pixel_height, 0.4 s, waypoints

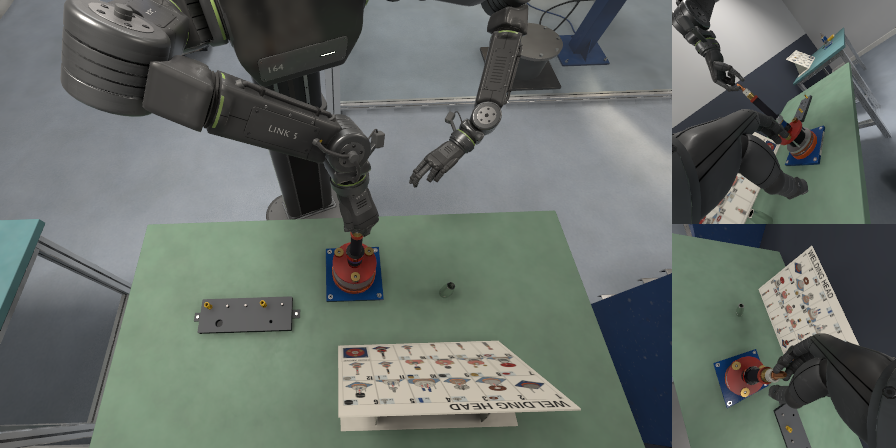R 28 593 324, -19 94 29, 50 35 -79, 14, tips 13 25 105, 21 52 105, 5 52 105, -9 34 55, -18 33 49. L 212 735 515, -30 93 -23, 74 38 55, 59, tips 13 -4 104, 20 -75 105, 5 -75 105, -8 -34 56, -18 -33 50. Base. Camera 936, -2 89 46, 100 2 0

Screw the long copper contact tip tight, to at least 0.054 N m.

R356214351500500500503t500500499i498502500m502503501r500500500l501500500 L422178201500500500499t500500500i500500500m499500500l500500500 B500500500
